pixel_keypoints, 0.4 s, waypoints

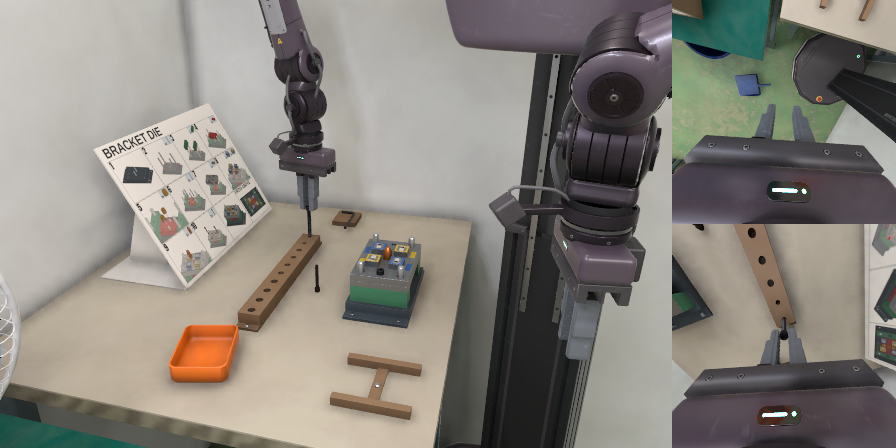R -57 -43 1188, 1 92 40, -86 -19 47, 12. L 250 120 593, 1 92 39, 14 -39 91, 24. Camera 531, -1 -92 -39

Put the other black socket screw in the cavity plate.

R489352450494441454487438450 L756514498731651499741687499
